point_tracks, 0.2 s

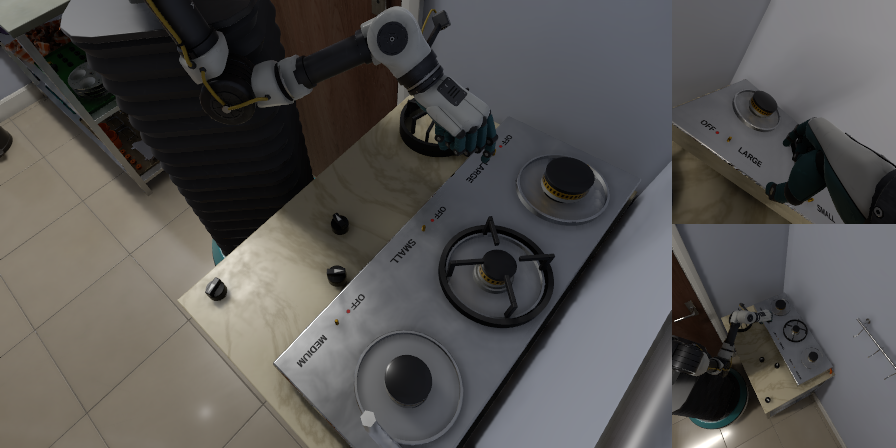R 219 -127 684, 24 61 75, 75 38 -54, 40, tips 15 9 124, 15 84 126, 6 43 74, -10 40 66, -21 39 60. Base. Camera 683, -9 -53 -84
0: (463.7, 87.5, 0.594)
1: (447.4, 143.8, 0.700)
2: (480.0, 153.6, 0.668)
3: (0.015, 0.009, 0.124)
4: (0.015, 0.084, 0.126)
5: (0.006, 0.043, 0.074)
6: (-0.010, 0.040, 0.066)
7: (-0.021, 0.039, 0.060)
base: (0.000, 0.000, 0.000)

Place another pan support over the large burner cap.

0: (454.4, 76.4, 0.617)
1: (438.9, 132.8, 0.724)
2: (473.5, 135.7, 0.699)
3: (0.015, 0.008, 0.124)
4: (0.015, 0.085, 0.126)
6: (-0.010, 0.040, 0.065)
